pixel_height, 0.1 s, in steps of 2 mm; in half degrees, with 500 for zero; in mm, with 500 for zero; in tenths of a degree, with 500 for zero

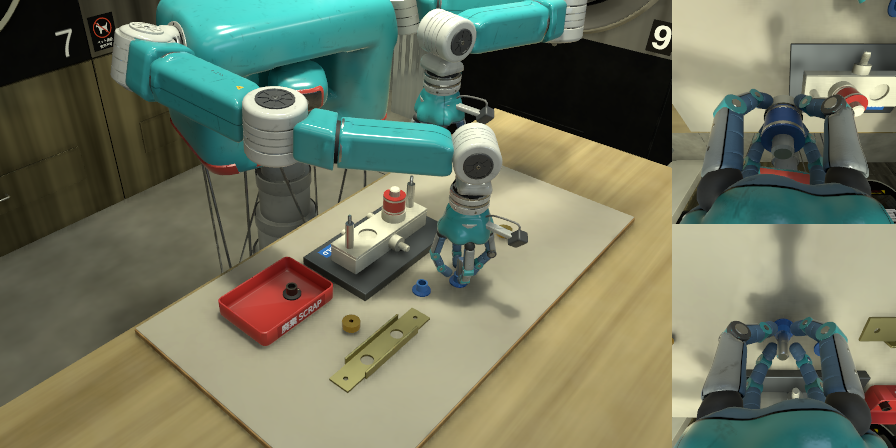R 196 656 787, 1 100 1, -100 1 -4, 24, tips 0 -19 123, 19 0 123, 0 18 123, -18 0 123. L 169 550 966, 0 100 0, 4 0 -100, 35, tips 0 24 123, 25 0 122, 0 -25 124, -24 0 123. Base. Camera 1477, 0 58 81, 100 1 0

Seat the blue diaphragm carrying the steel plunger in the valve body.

R458273406500500500490t500505500i496500500m500495500r506500500 L434155464500500500485t500489495i488499495m498515494r513499495 B500500500
